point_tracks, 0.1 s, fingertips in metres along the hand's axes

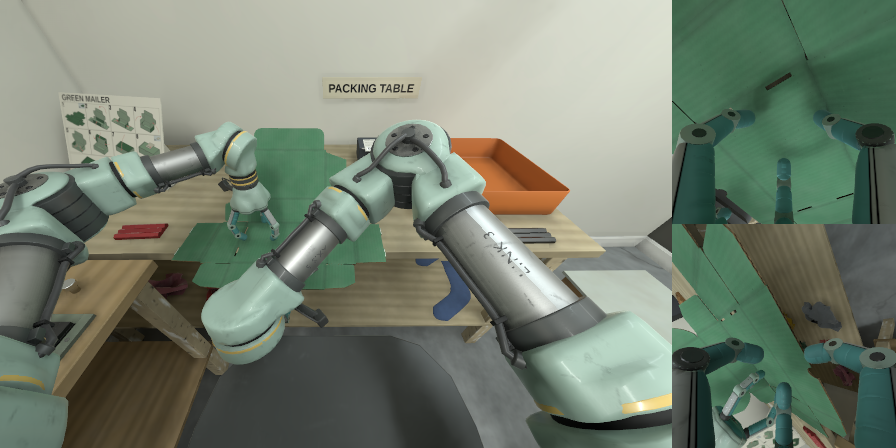R -103 126 501, 1 7 100, -86 52 -3, 48, tips 0 -32 132, 28 16 133, -28 16 133. L -209 16 619, 0 74 68, 1 -68 74, 74, tips 0 45 147, 39 -22 146, -39 -22 147. Base. Head 0 42. Camera 457, 0 -74 -67
0: (273.5, 292.3, 0.381)
1: (301.8, 271.5, 0.501)
2: (275.6, 287.4, 0.500)
3 thumb: (0.000, -0.032, 0.132)
4 index: (0.028, 0.016, 0.133)
5 middle: (-0.028, 0.016, 0.133)
10: (248.1, 193.0, 0.538)
11: (263.4, 217.8, 0.654)
12: (254.7, 241.4, 0.585)
13 thumb: (0.000, 0.045, 0.147)
14 index: (0.039, -0.022, 0.146)
15 middle: (-0.039, -0.022, 0.147)
base: (0.000, 0.000, 0.000)
head: (-0.001, 0.735)

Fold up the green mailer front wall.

0: (276.6, 302.9, 0.395)
1: (303.3, 280.6, 0.515)
2: (277.5, 295.4, 0.513)
10: (250.8, 200.7, 0.553)
11: (265.3, 223.5, 0.669)
12: (257.0, 247.2, 0.600)
14 index: (0.039, -0.022, 0.147)
15 middle: (-0.039, -0.023, 0.147)
base: (0.000, 0.000, -0.001)
head: (0.002, 0.735)
